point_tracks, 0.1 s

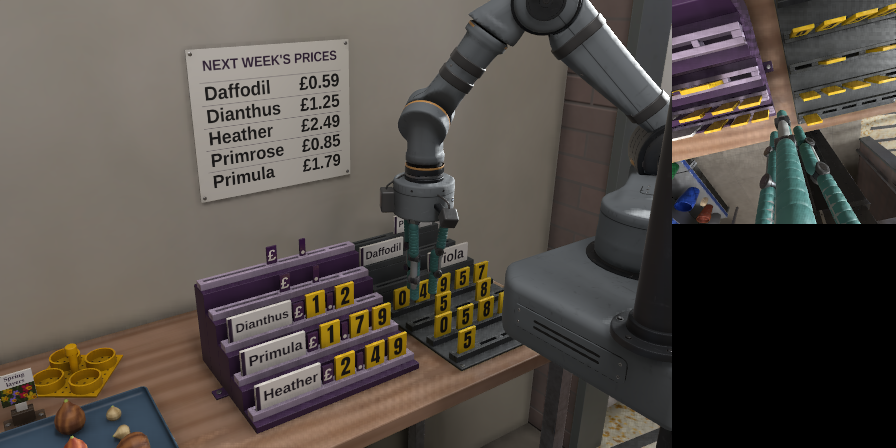R 147 110 1062, 1 93 36, 48 -32 82, 30. Base. Camera 623, -2 -93 -36
0: (421.2, 221.6, 1.019)
1: (413.3, 291.3, 1.041)
2: (423.6, 279.9, 1.082)
base: (0.000, 0.000, 0.000)

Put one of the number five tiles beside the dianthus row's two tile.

0: (447.0, 233.6, 1.021)
1: (438.9, 303.1, 1.043)
2: (448.3, 291.2, 1.083)
